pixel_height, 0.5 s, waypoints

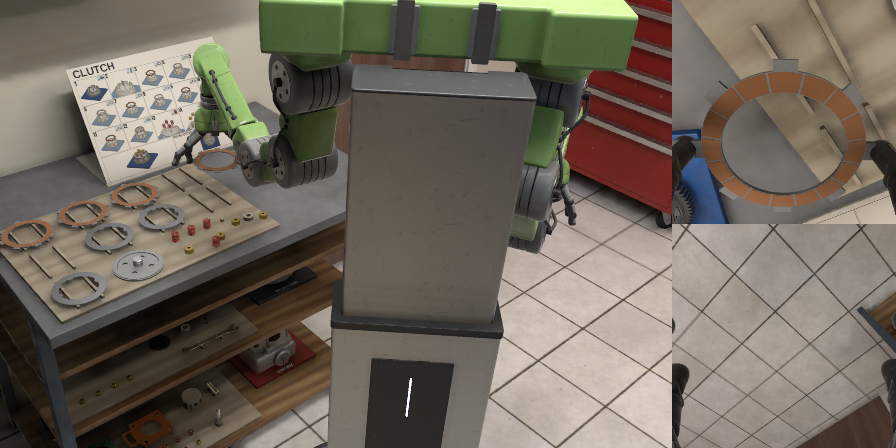R 483 890 1405, 0 100 0, -100 0 6, 126, tips 18 -74 147, 18 74 147, -18 74 147, -18 -74 147. L -259 873 1574, 0 100 0, -99 0 -13, 126, tips 18 98 131, 18 -104 128, -18 -66 146, -18 66 146. Base. Camera 976, 2 55 83, 100 -3 0

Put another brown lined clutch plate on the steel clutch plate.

R537213085500500500500 L256141113500494500500t500500500i500499498m500515503r500485503 B500500500
